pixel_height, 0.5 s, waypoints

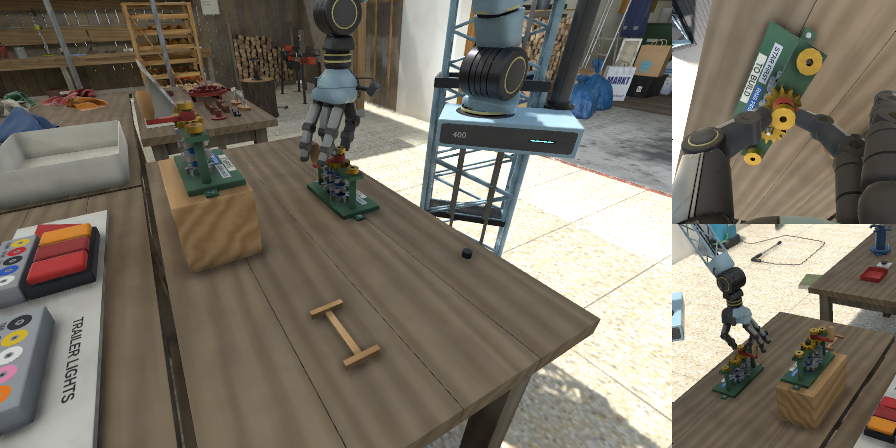R 2 273 826, 0 100 0, -59 0 -80, 23, tips 0 -25 175, 30 105 172, 0 21 178, -30 94 176. Base. Camera 436, -1 52 85, 100 2 0

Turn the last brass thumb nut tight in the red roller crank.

R339144163501435499504t500498500i500500501m500502499r500501500 B500500500
